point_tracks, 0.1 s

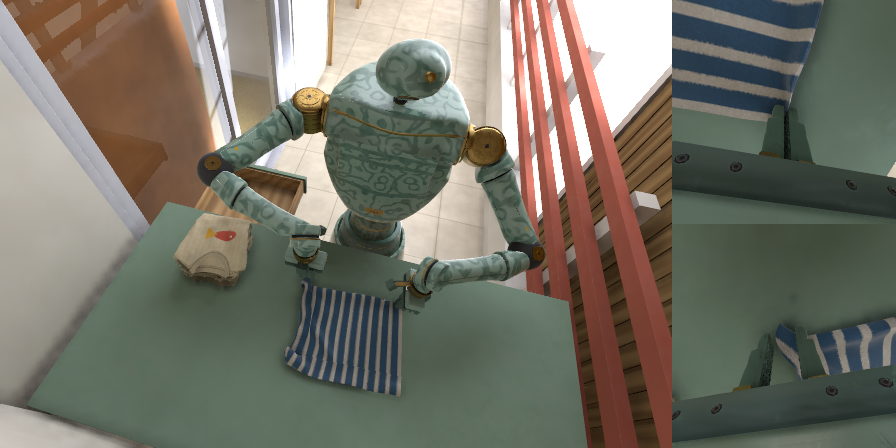R -89 153 1081, -5 58 81, 97 24 -11, 26. L 190 238 1064, -26 53 80, 16 -80 58, 3. Base. Camera 1811, 5 -57 -82
0: (305.0, 253.3, 0.984)
1: (298.5, 271.5, 1.084)
2: (313.0, 275.3, 1.079)
10: (416.5, 286.9, 0.967)
11: (398.8, 299.0, 1.070)
12: (398.4, 306.2, 1.057)
base: (0.000, 0.000, 0.000)

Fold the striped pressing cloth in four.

0: (304.9, 253.5, 0.983)
1: (298.5, 271.7, 1.084)
2: (313.0, 275.5, 1.079)
10: (416.1, 287.4, 0.970)
11: (398.5, 299.2, 1.074)
12: (398.1, 306.3, 1.060)
